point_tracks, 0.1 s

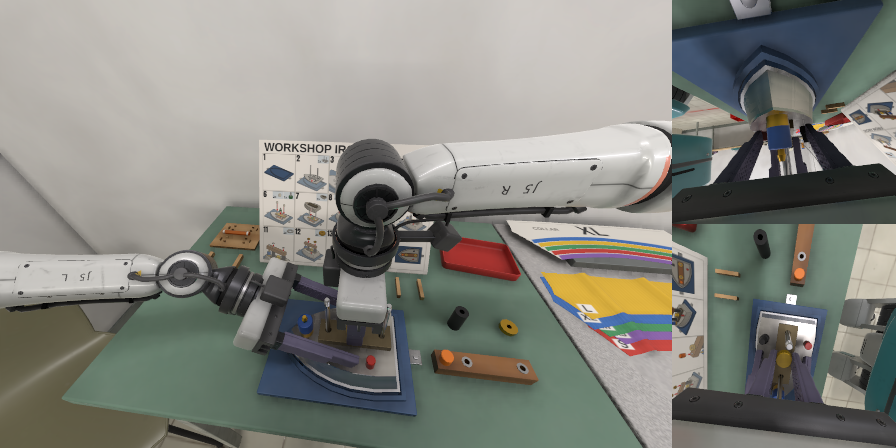R 31 165 359, 0 77 63, -11 63 -77, 27. L 24 176 370, 89 41 21, 11 -63 77, 78. Base. Camera 444, 0 -78 -63
0: (359.5, 279.6, 0.283)
1: (355.0, 311.9, 0.377)
2: (353.7, 340.7, 0.341)
10: (281.5, 305.0, 0.345)
11: (351.1, 302.6, 0.408)
12: (347.5, 362.0, 0.333)
base: (0.000, 0.000, 0.000)

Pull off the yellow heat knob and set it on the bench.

0: (360.2, 272.2, 0.275)
1: (355.1, 315.2, 0.358)
2: (354.6, 327.5, 0.343)
10: (282.1, 309.3, 0.352)
11: (349.9, 307.2, 0.416)
12: (345.8, 366.2, 0.341)
